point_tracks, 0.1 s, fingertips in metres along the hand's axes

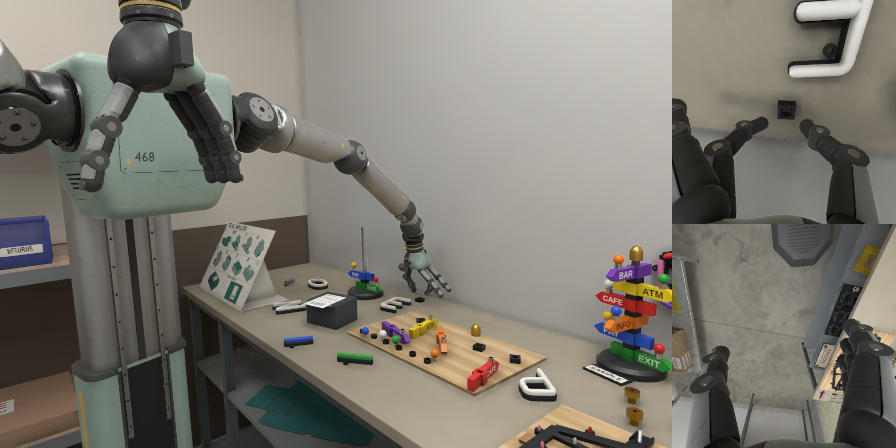R -181 -56 468, 4 99 13, 63 -13 77, 126, tips 0 -75 145, 23 74 147, 0 74 147, -23 74 147. L 294 228 1532, 17 95 25, -67 -7 73, 36, tips 0 28 145, 23 -102 129, 0 -26 147, -23 -102 130. Base. Camera 485, -4 -99 -13
0: (154.2, 53.3, 0.452)
1: (92.6, 173.6, 0.412)
2: (221.4, 168.5, 0.524)
3 thumb: (0.000, -0.075, 0.145)
4 index: (0.023, 0.074, 0.147)
5 middle: (0.000, 0.074, 0.147)
6 ring: (-0.023, 0.074, 0.147)
10: (414.9, 256.3, 1.502)
11: (412.7, 287.0, 1.553)
12: (425.8, 290.0, 1.512)
13 thumb: (0.000, 0.028, 0.145)
14 index: (0.023, -0.102, 0.129)
15 middle: (0.000, -0.026, 0.147)
16 ring: (-0.023, -0.102, 0.130)
base: (0.000, 0.000, 0.000)

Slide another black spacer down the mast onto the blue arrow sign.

0: (154.2, 53.4, 0.452)
1: (92.9, 173.6, 0.412)
2: (221.5, 168.5, 0.524)
10: (414.9, 259.8, 1.505)
11: (412.5, 290.3, 1.556)
12: (425.8, 293.3, 1.515)
13 thumb: (0.000, 0.027, 0.145)
16 ring: (-0.023, -0.103, 0.129)
